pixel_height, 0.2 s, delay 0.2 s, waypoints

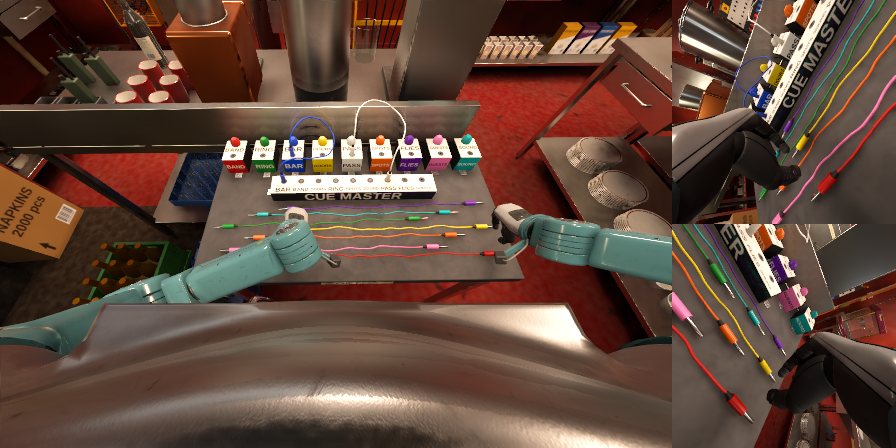R 431 533 257, 34 94 1, -5 0 100, 12, tips 15 27 124, 16 66 125, 6 43 74. L -116 533 247, -34 94 0, -1 0 -100, 13, tips 15 -27 124, 15 -66 125, 7 -44 75. Base. Head 0 62. Camera 612, 0 88 47, 100 0 0

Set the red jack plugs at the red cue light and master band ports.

R498231078500500502501t500500500i500500500m500500500 L291235078500500499499t500500501i500500500m500500500 B501501500 E500499
